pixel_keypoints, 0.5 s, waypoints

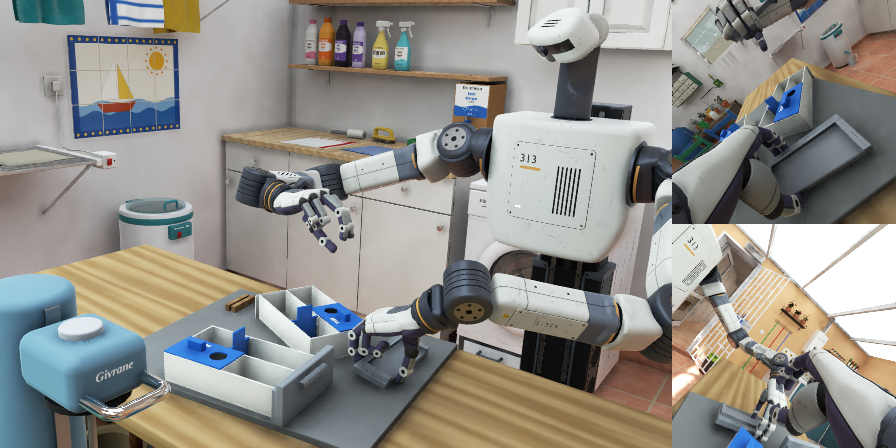R 4 28 1175, 50 82 -28, 54 -54 -65, 29, tips 15 25 124, 24 69 126, 7 69 125, -10 40 66, -21 39 59. L 74 233 1064, -21 91 37, 80 37 -47, 61, tips 15 -9 124, 24 -86 125, 6 -86 125, -10 -41 64, -21 -39 58. Base. Camera 541, 4 -96 -27

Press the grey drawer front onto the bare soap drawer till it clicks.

R473447497496538499512516496t500500500i500500500r500500499l500500500 L565580490557686502526652494t501476497i499513499m500512498r500500495l501499496 B500501500
